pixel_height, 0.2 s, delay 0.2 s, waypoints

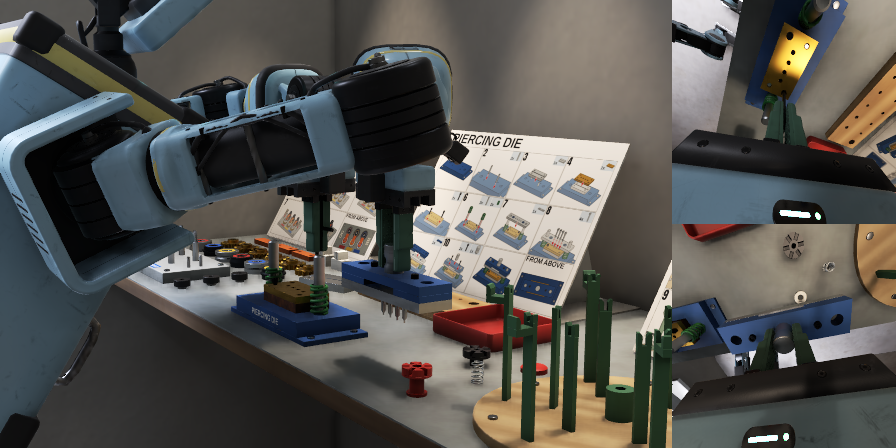R 73 242 1268, 1 100 0, 51 0 -86, 24. L -28 256 1475, -1 100 0, 74 1 67, 4. Base. Camera 384, 0 15 99, 100 0 0

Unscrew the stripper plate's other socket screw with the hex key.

R393253149500500500476 L315242128500392499496 B500500500
